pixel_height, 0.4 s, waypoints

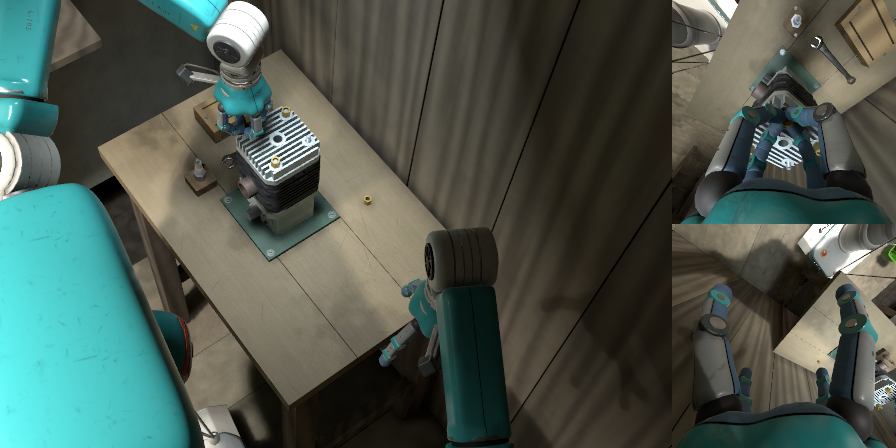R 170 1080 463, 0 100 0, -45 0 89, 126, tips 0 -73 123, 72 0 123, 0 72 123, -72 0 123. L -100 1164 852, 0 100 -1, -56 1 83, 6, tips 0 11 120, 7 0 119, 0 -8 120, -13 0 122. Base. Camera 1399, 3 86 50, 100 -4 0

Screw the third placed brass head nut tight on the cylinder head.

R434335318m500500500 L245126236501605499494t500477482i471500472m500534466r537500465
